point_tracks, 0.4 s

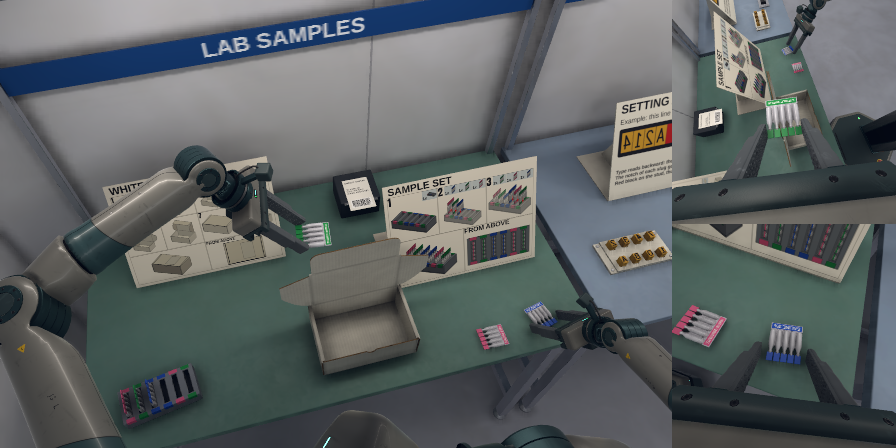R 549 253 1376, -24 6 97, 89 -37 24, 74. L -73 19 1058, 58 41 70, 13 80 -58, 56. Base. Camera 1292, -2 -58 -81
0: (578.7, 326.6, 1.260)
1: (532.5, 328.3, 1.365)
2: (561.3, 313.1, 1.388)
10: (256.7, 206.5, 0.973)
11: (300.0, 248.3, 1.036)
12: (296.4, 217.4, 1.080)
base: (0.000, 0.000, 0.000)

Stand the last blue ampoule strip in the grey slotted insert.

0: (578.9, 326.3, 1.260)
1: (534.0, 327.4, 1.365)
2: (560.2, 313.6, 1.386)
10: (256.8, 206.3, 0.974)
11: (299.9, 246.9, 1.038)
12: (296.6, 218.4, 1.078)
